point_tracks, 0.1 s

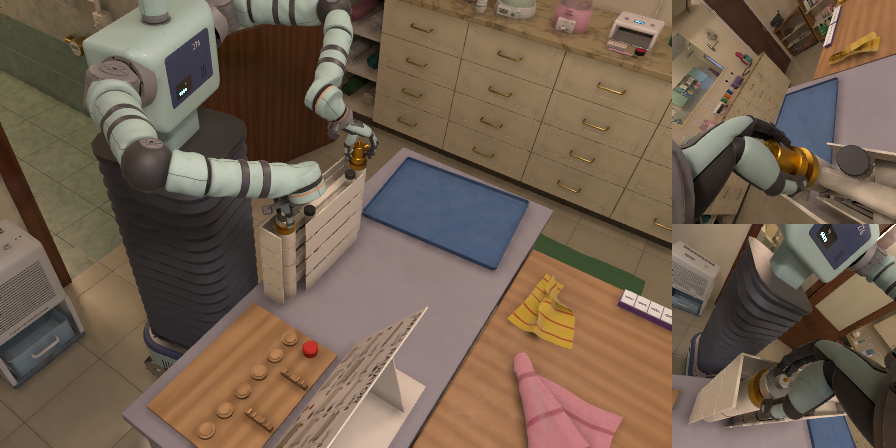R -115 -16 1254, -4 72 70, -35 -66 66, 42, tips 13 12 105, 20 66 106, 5 66 106. L 61 -179 1436, -4 72 69, -95 19 -25, 42, tips 13 -12 104, 20 -67 105, 6 -67 105. Base. Camera 1968, 4 -72 -69
0: (282.9, 174.9, 1.171)
1: (288.4, 224.9, 1.234)
2: (280.5, 207.2, 1.275)
3: (0.013, 0.012, 0.105)
4: (0.020, 0.066, 0.106)
5: (0.005, 0.066, 0.106)
10: (361.4, 114.6, 1.353)
11: (347.0, 156.1, 1.428)
12: (369.4, 152.3, 1.444)
13: (0.013, -0.012, 0.104)
14: (0.020, -0.067, 0.105)
15: (0.006, -0.067, 0.105)
base: (0.000, 0.000, 0.000)

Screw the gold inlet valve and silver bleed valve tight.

0: (282.2, 174.9, 1.173)
1: (287.3, 224.4, 1.237)
2: (279.8, 208.2, 1.275)
3: (0.013, 0.018, 0.104)
4: (0.020, 0.063, 0.105)
5: (0.005, 0.063, 0.105)
10: (360.7, 114.8, 1.353)
11: (348.1, 155.9, 1.430)
12: (367.0, 152.7, 1.443)
13: (0.013, -0.015, 0.104)
14: (0.020, -0.066, 0.105)
15: (0.005, -0.067, 0.105)
